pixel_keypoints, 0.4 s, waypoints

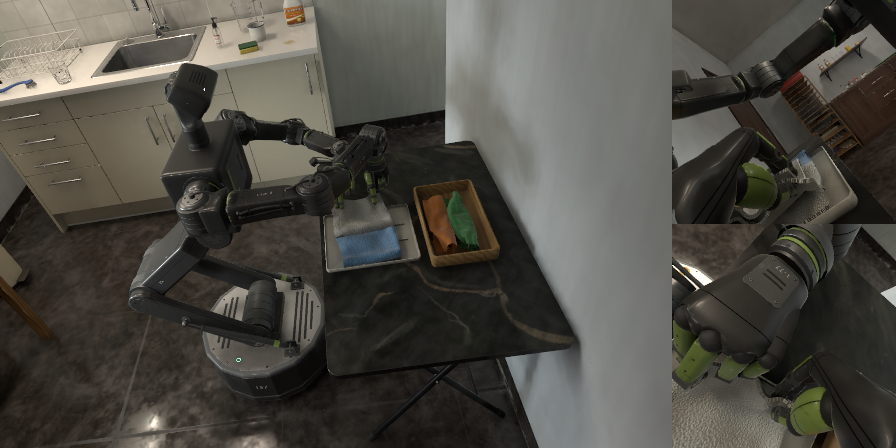R 124 -78 1526, 11 99 12, 8 -13 99, 1, tips 15 36 125, 24 52 126, 6 53 127, -10 41 58, -21 40 52. L 13 -63 1524, 9 99 -8, 11 7 99, 2, tips 15 -36 126, 24 -52 126, 8 -53 127, -10 -43 56, -22 -41 51. Base. Camera 1029, -15 -73 -66

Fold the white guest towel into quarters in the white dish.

R536399486540456489540455483t502517495i498493498m500493497r499502498l500501499 L501409492504465489504464495t501483495i498509497m498509496r500500500l500500500 B500500500
